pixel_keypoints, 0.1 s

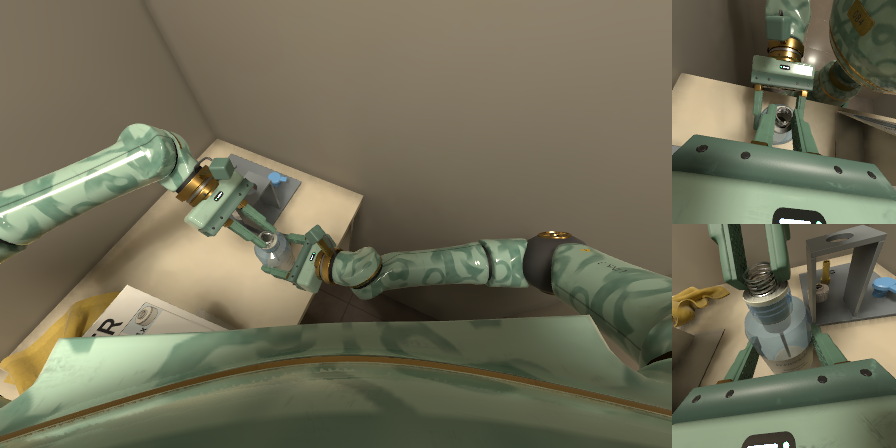R -129 64 559, -87 -11 48, 35 -83 44, 68. L -134 21 483, 65 60 47, -44 80 -42, 22. Base. Camera 586, 0 -47 -88

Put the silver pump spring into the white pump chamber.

R487557500432568503448518498 L369454524422526505432503500 B500500500
